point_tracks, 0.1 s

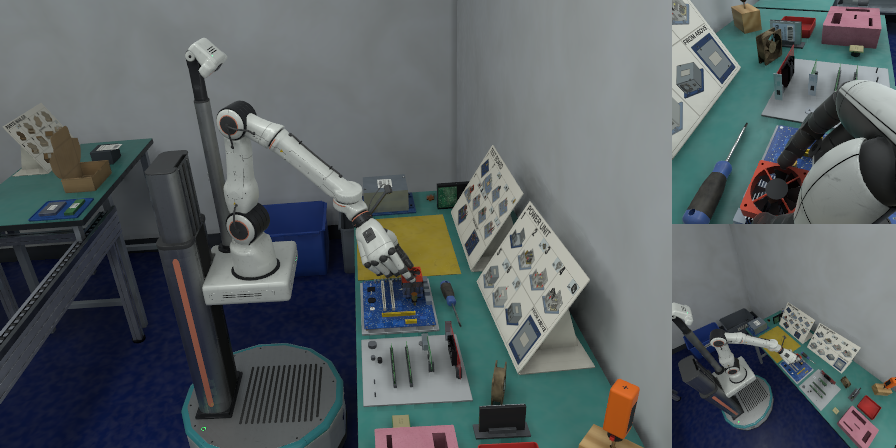R 217 140 1772, 66 67 34, -2 47 -88, 34, tips 22 27 177, 22 101 178, 9 64 88, -14 62 80, -31 59 72. Base. Camera 1048, -9 -88 -46
0: (383.0, 243.6, 1.731)
1: (407.7, 265.6, 1.795)
2: (409.4, 275.4, 1.748)
3: (0.022, 0.027, 0.177)
4: (0.022, 0.101, 0.178)
5: (0.009, 0.064, 0.088)
6: (-0.014, 0.062, 0.080)
7: (-0.031, 0.059, 0.072)
base: (0.000, 0.000, 0.000)

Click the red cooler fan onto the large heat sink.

0: (382.9, 244.0, 1.731)
1: (407.9, 267.3, 1.789)
2: (409.1, 274.4, 1.754)
3: (0.025, 0.062, 0.168)
4: (0.026, 0.068, 0.168)
5: (0.009, 0.063, 0.089)
6: (-0.014, 0.061, 0.080)
7: (-0.030, 0.059, 0.073)
